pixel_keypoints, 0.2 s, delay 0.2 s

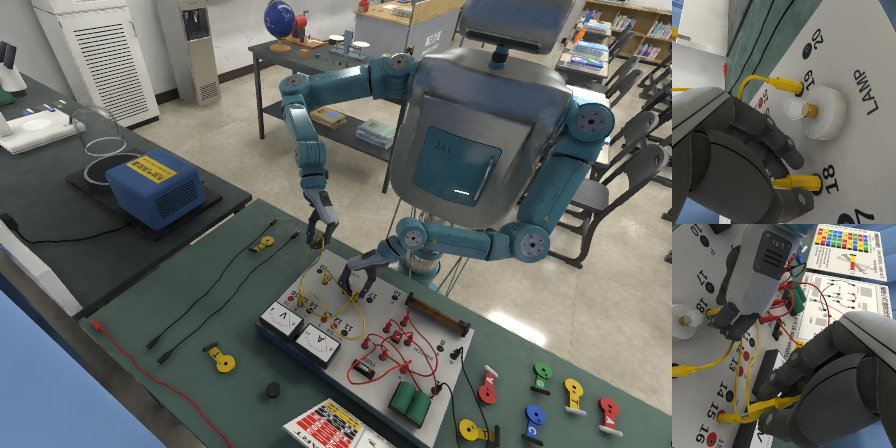R -56 47 833, -38 85 37, 69 53 -50, 4, tips 13 35 125, 24 54 127, 7 54 125. L 54 185 877, -15 94 30, 99 16 -2, 17, tips 15 -31 124, 24 -63 125, 6 -63 125. Base. Camera 793, 8 -73 -68

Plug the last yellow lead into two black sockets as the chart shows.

R483512451472572461476578463t502511497i498492497m500496498 L528525487528589488512585488t500501500i500499500m500500500 B500500500
